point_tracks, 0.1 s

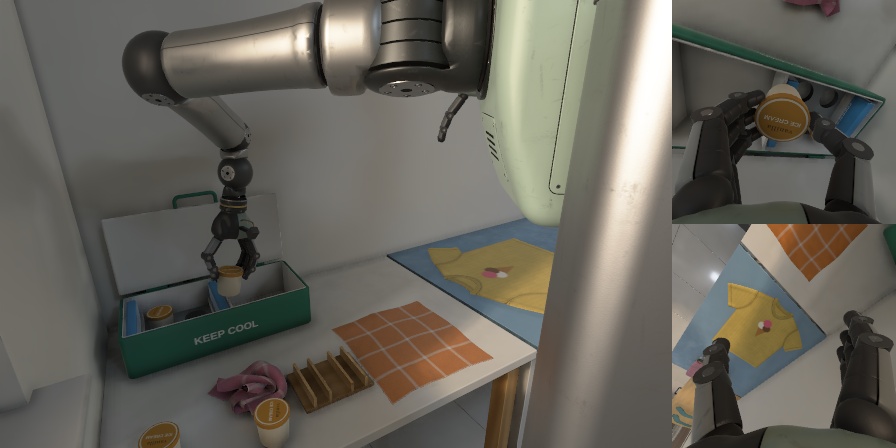R 328 -215 898, 4 94 34, -97 -4 22, 126, tips 0 -75 145, 23 74 147, 0 74 147, -23 74 147. L -251 111 887, -12 97 22, -74 6 -66, 53, tips 0 35 145, 23 -30 146, 0 -36 147, -23 -29 146. Base. Camera 573, -3 -94 -34
0: (477.1, 79.0, 0.857)
1: (505.5, 132.5, 0.882)
2: (440.8, 133.3, 0.914)
3: (0.000, -0.075, 0.145)
4: (0.023, 0.074, 0.147)
5: (0.000, 0.074, 0.147)
6: (-0.023, 0.074, 0.147)
10: (231.4, 220.7, 0.860)
11: (213.4, 272.4, 0.862)
12: (242.5, 268.0, 0.911)
13: (0.000, 0.035, 0.145)
14: (0.023, -0.030, 0.146)
15: (0.000, -0.036, 0.147)
16: (-0.023, -0.029, 0.146)
base: (0.000, 0.000, 0.000)

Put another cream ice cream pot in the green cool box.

0: (477.0, 79.1, 0.858)
1: (505.4, 132.6, 0.882)
2: (440.7, 133.4, 0.914)
10: (209.3, 225.8, 0.842)
11: (191.5, 277.1, 0.850)
12: (217.0, 274.9, 0.885)
13: (0.000, 0.025, 0.143)
14: (0.023, -0.027, 0.146)
15: (0.000, -0.025, 0.146)
16: (-0.023, -0.027, 0.146)
